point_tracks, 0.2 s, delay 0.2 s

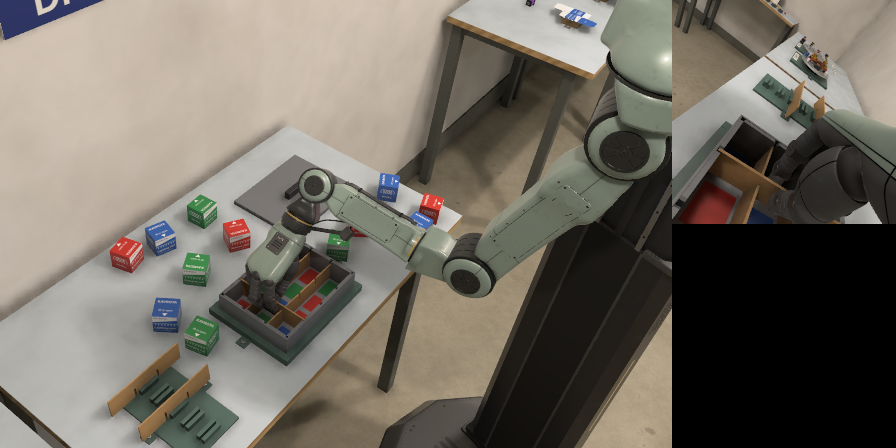R -133 159 1471, -15 75 64, -63 43 -65, 0, tips 19 46 149, 31 64 150, 8 66 149, -13 52 67. Base. Camera 1189, 9 -72 -69
0: (276.6, 257.9, 1.394)
1: (274.4, 297.0, 1.477)
2: (267.8, 301.8, 1.464)
3: (0.019, 0.046, 0.149)
4: (0.031, 0.064, 0.150)
5: (0.008, 0.066, 0.149)
6: (-0.013, 0.052, 0.067)
base: (0.000, 0.000, 0.000)

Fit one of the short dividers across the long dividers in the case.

0: (276.8, 262.9, 1.403)
1: (274.7, 300.6, 1.488)
2: (266.9, 306.3, 1.473)
3: (0.019, 0.044, 0.149)
4: (0.031, 0.067, 0.150)
5: (0.008, 0.069, 0.150)
